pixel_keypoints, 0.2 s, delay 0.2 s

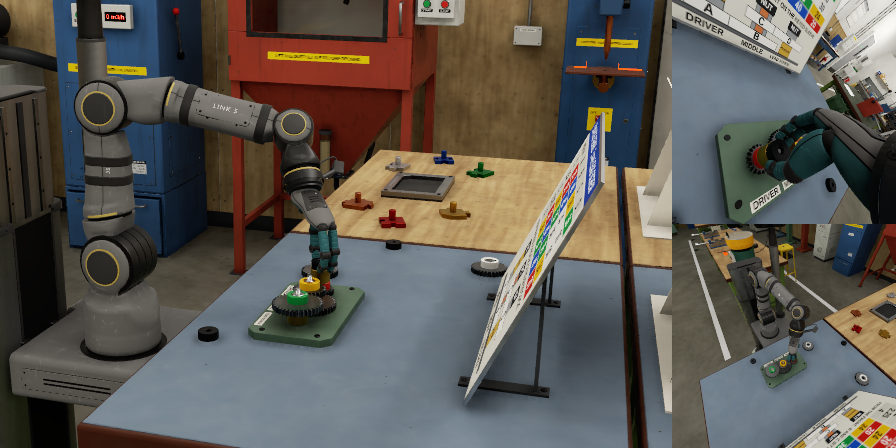R -25 60 1491, -3 95 30, 36 29 -89, 30, tips 13 19 104, 21 62 105, 5 61 104. Base. Camera 558, 1 -96 -29

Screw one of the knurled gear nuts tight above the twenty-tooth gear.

R485445500468552487501555512t500498500i499499500m501500501 B500500500
